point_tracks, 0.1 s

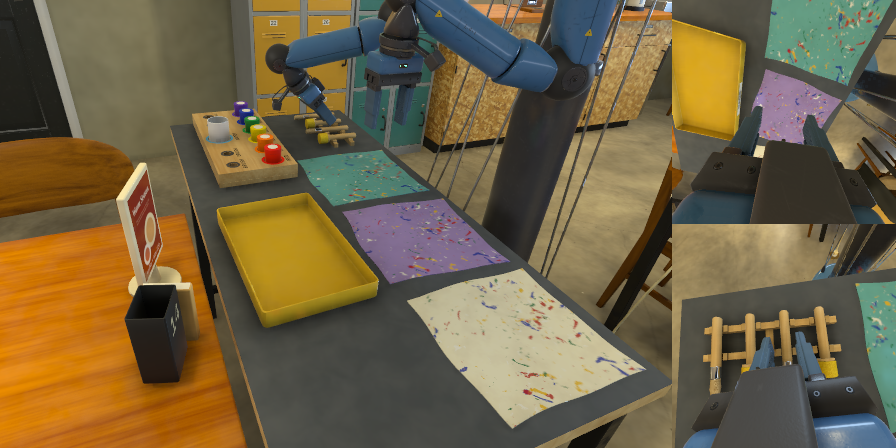R -25 -313 1310, 55 54 64, 42 48 -77, 33. L 97 -203 863, -9 83 56, 87 -21 45, 60. Base. Camera 509, 5 -84 -54
0: (302.2, 86.7, 1.234)
1: (323.0, 114.0, 1.331)
2: (330.3, 119.3, 1.290)
10: (395.4, 53.8, 0.796)
11: (401.5, 116.0, 0.881)
12: (367.8, 120.1, 0.845)
base: (0.000, 0.000, 0.000)

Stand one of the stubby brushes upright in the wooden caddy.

0: (303.8, 88.2, 1.239)
1: (325.6, 114.5, 1.334)
2: (332.1, 120.5, 1.293)
